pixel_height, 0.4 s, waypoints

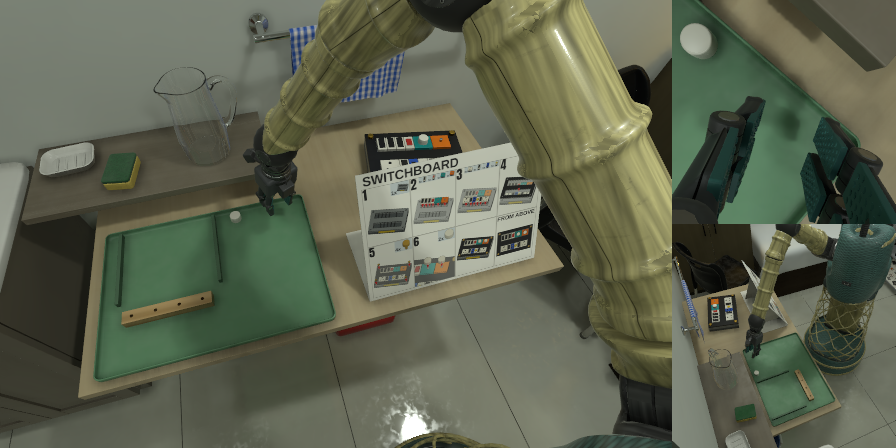R -149 730 576, -15 97 18, 78 0 63, 41. Base. Camera 800, 0 82 57, 100 0 0

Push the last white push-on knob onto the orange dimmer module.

R229200067507532504500 B500500500
